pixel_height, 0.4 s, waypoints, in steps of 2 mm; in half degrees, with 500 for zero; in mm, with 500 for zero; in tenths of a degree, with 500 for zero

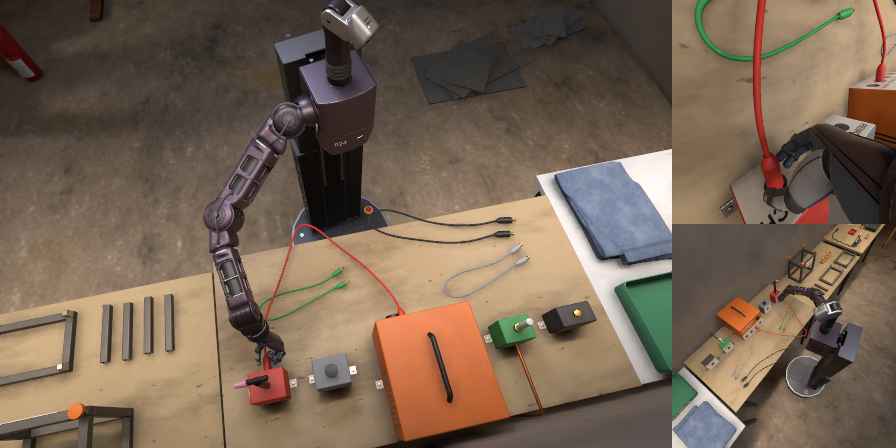R -238 1207 153, -24 67 -70, 83 52 21, 32, tips 13 17 105, 20 62 105, 6 62 106, -8 33 54, -18 32 49. Base. Camera 2123, -3 90 44, 100 3 0

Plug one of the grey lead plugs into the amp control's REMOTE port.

R277335481511494489499t500500500i500500500r499500501l500500501 B500500500
